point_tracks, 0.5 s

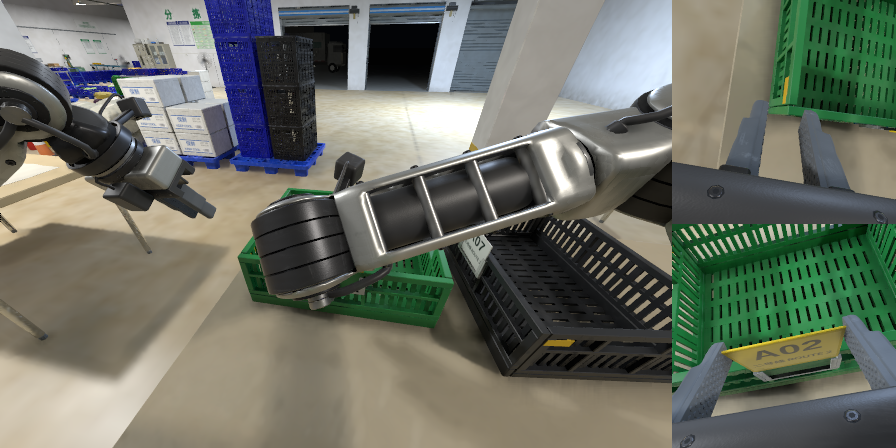R 3 29 373, 13 6 99, 99 10 -13, 89. L -227 -23 387, 26 43 87, 96 2 -29, 26. Base. Head 9 36. Camera 455, 0 -81 -58
0: (324.1, 242.7, 0.254)
1: (303.8, 237.5, 0.380)
2: (371.6, 245.1, 0.365)
10: (121.8, 161.3, 0.283)
11: (208.8, 209.1, 0.380)
12: (186.9, 209.1, 0.393)
base: (0.000, 0.000, 0.000)
head: (0.162, 0.620)

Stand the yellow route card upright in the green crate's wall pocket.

0: (325.7, 251.4, 0.271)
1: (306.8, 244.4, 0.397)
2: (370.1, 251.9, 0.383)
10: (121.9, 161.2, 0.283)
11: (208.8, 209.1, 0.380)
12: (187.0, 209.1, 0.393)
